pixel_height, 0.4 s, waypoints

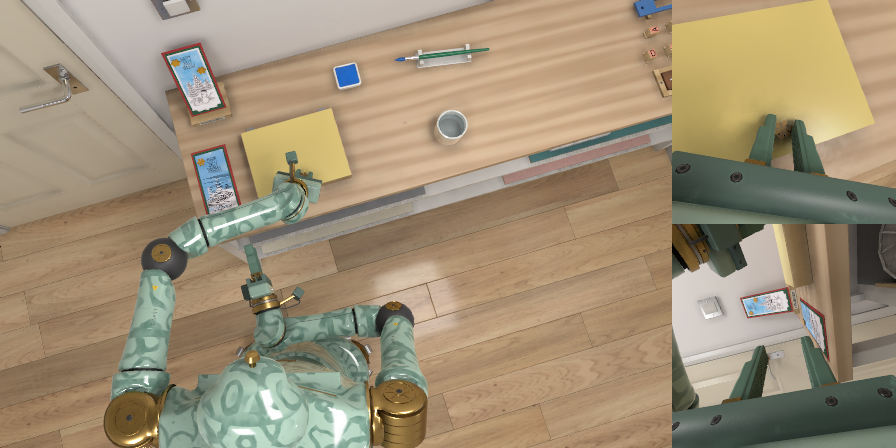R -220 1396 164, -29 7 95, 1 100 -7, 40. L -92 1419 362, 11 84 53, 98 1 -22, 20. Base. Camera 1471, -1 99 16, 100 1 0

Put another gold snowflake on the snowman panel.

R250250075 L283171074500500500480 B500500500
